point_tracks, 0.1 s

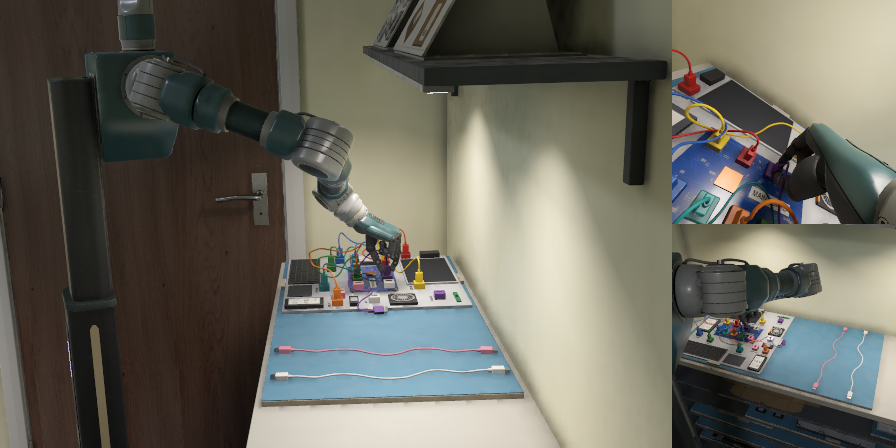R 118 98 1904, 11 96 28, 99 -10 -4, 2, tips 13 35 124, 16 60 125, 6 45 62, -10 43 56, -22 42 51. Camera 593, -3 -97 -23
0: (380.9, 215.9, 1.871)
1: (381.0, 265.8, 1.905)
2: (390.4, 264.9, 1.904)
3: (0.013, 0.035, 0.124)
4: (0.016, 0.060, 0.125)
5: (0.006, 0.045, 0.062)
6: (-0.010, 0.043, 0.056)
7: (-0.022, 0.042, 0.051)

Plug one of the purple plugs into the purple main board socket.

0: (381.3, 214.7, 1.872)
1: (381.6, 264.6, 1.905)
2: (390.2, 263.8, 1.904)
3: (0.016, 0.048, 0.120)
4: (0.018, 0.046, 0.121)
6: (-0.010, 0.044, 0.055)
7: (-0.022, 0.042, 0.050)
